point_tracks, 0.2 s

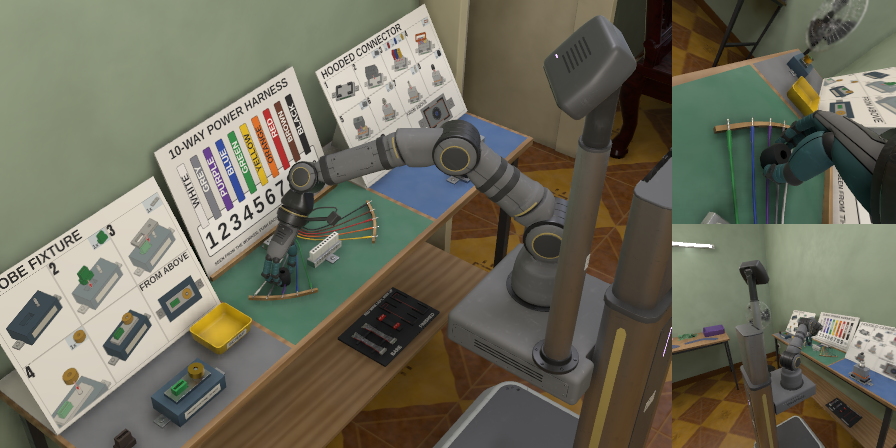R -112 107 1985, 2 77 64, -63 51 -58, 27, tips 13 17 105, 18 57 105, 3 57 105. Base. Camera 1372, -2 -77 -64
0: (278.3, 230.7, 1.908)
1: (289.2, 268.2, 1.999)
2: (274.2, 280.4, 1.971)
3: (0.013, 0.017, 0.105)
4: (0.018, 0.057, 0.105)
5: (0.003, 0.057, 0.105)
base: (0.000, 0.000, 0.000)

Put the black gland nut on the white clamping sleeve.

0: (278.3, 230.7, 1.908)
1: (286.9, 270.2, 1.994)
2: (276.8, 278.4, 1.976)
3: (0.015, 0.034, 0.101)
4: (0.017, 0.046, 0.103)
5: (0.003, 0.052, 0.104)
